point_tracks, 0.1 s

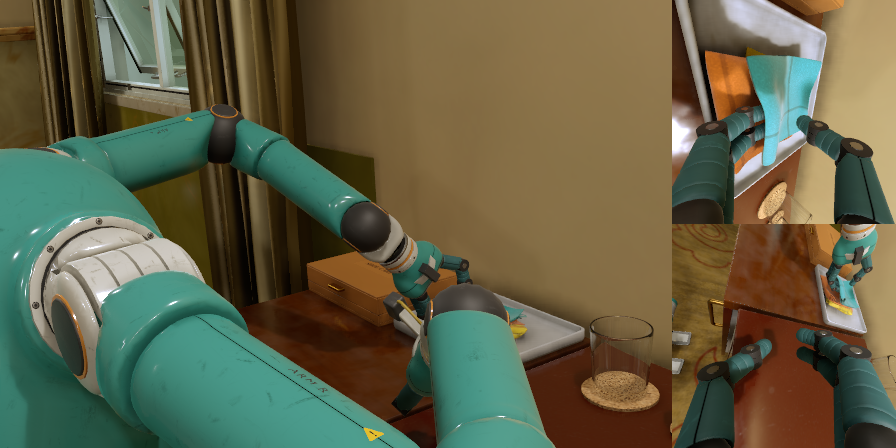R 107 179 885, -3 39 92, 70 -65 30, 27, tips 0 -23 146, 12 21 147, -12 22 146. L 198 127 1232, 66 52 54, 53 -83 16, 27, tips 0 23 145, 12 -21 146, -12 -21 146. Base. Camera 520, -7 -96 -26
0: (444.4, 353.8, 0.775)
1: (414.2, 392.5, 0.878)
2: (441.1, 363.5, 0.892)
3: (0.000, -0.023, 0.146)
4: (0.012, 0.021, 0.147)
5: (-0.012, 0.022, 0.146)
10: (413.0, 265.3, 1.168)
11: (465.7, 290.0, 1.236)
12: (450.9, 314.7, 1.228)
13: (0.000, 0.023, 0.145)
14: (0.012, -0.021, 0.146)
15: (-0.012, -0.021, 0.146)
base: (0.000, 0.000, 0.000)

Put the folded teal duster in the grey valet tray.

0: (444.4, 353.8, 0.775)
1: (414.1, 392.5, 0.878)
2: (441.1, 363.5, 0.892)
3: (0.000, -0.022, 0.146)
4: (0.012, 0.022, 0.147)
5: (-0.012, 0.021, 0.146)
10: (409.0, 265.8, 1.163)
11: (462.1, 290.5, 1.231)
12: (447.3, 315.3, 1.224)
14: (0.012, -0.022, 0.146)
15: (-0.012, -0.022, 0.146)
